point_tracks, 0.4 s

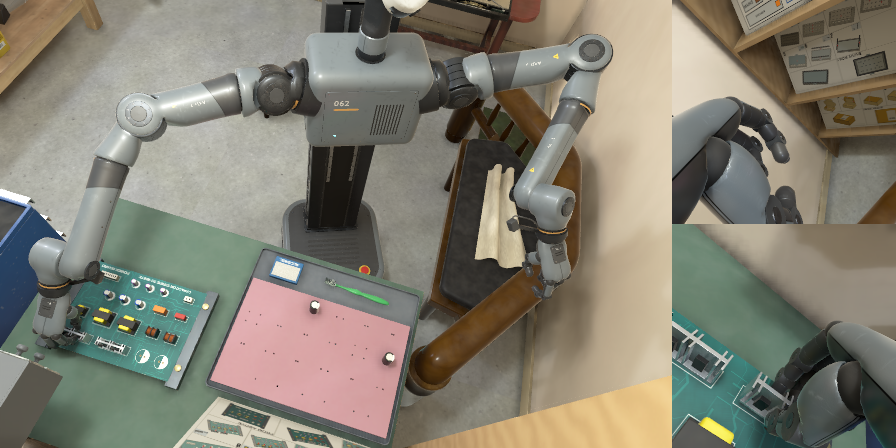R -628 259 1076, -7 51 86, -25 82 -51, 10, tips 17 32 124, 25 59 125, 6 59 124, -14 43 57. L 477 141 1096, -8 50 86, -36 -82 44, 11, tips 17 -28 107, 26 -65 109, 6 -44 75, -13 -40 66. Base. Camera 1164, 8 -49 -87
0: (48.0, 314.7, 0.973)
1: (75.3, 325.6, 1.083)
2: (68.3, 337.6, 1.068)
3: (0.017, 0.032, 0.124)
4: (0.025, 0.059, 0.125)
5: (0.006, 0.059, 0.124)
6: (-0.014, 0.043, 0.057)
10: (556.5, 259.9, 0.992)
11: (528.0, 275.5, 1.103)
12: (534.9, 286.6, 1.089)
13: (0.017, -0.028, 0.107)
14: (0.026, -0.065, 0.109)
15: (0.006, -0.044, 0.075)
16: (-0.013, -0.040, 0.066)
base: (0.000, 0.000, 0.000)

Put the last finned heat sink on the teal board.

0: (48.2, 314.9, 0.975)
1: (74.3, 327.8, 1.083)
2: (69.6, 335.7, 1.073)
3: (0.019, 0.047, 0.119)
4: (0.024, 0.050, 0.122)
5: (0.006, 0.052, 0.121)
6: (-0.013, 0.042, 0.057)
10: (556.6, 259.9, 0.993)
11: (528.1, 275.4, 1.103)
12: (535.0, 286.6, 1.089)
13: (0.017, -0.028, 0.108)
14: (0.026, -0.066, 0.109)
